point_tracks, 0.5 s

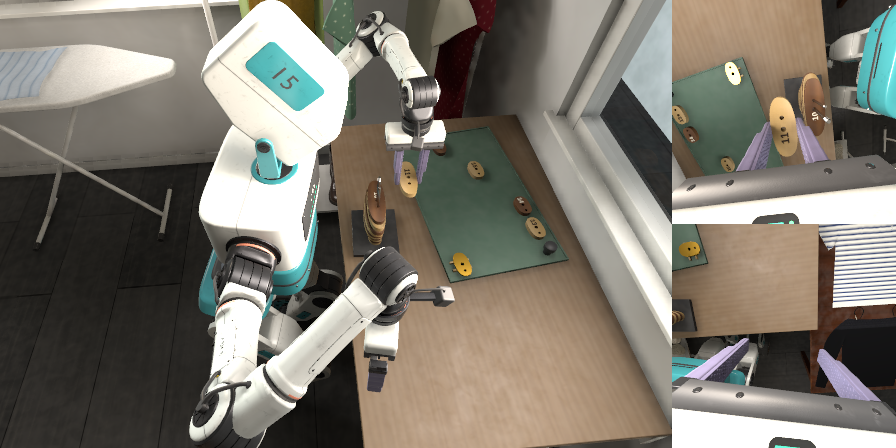R 75 221 797, 2 59 81, -13 80 -58, 128. L 181 -116 1118, 3 59 80, -100 5 0, 43. Base. Camera 1866, -2 -59 -80
0: (380.8, 318.2, 0.701)
1: (379.4, 308.5, 0.841)
2: (373.3, 388.0, 0.754)
10: (412.4, 141.6, 1.021)
11: (394.4, 177.4, 1.117)
12: (419.4, 176.3, 1.118)
base: (0.000, 0.000, 0.000)

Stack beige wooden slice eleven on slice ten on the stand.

0: (380.8, 318.1, 0.701)
1: (379.4, 308.5, 0.841)
2: (373.3, 388.0, 0.754)
10: (403.3, 130.0, 0.996)
11: (387.9, 167.6, 1.092)
12: (408.2, 166.9, 1.093)
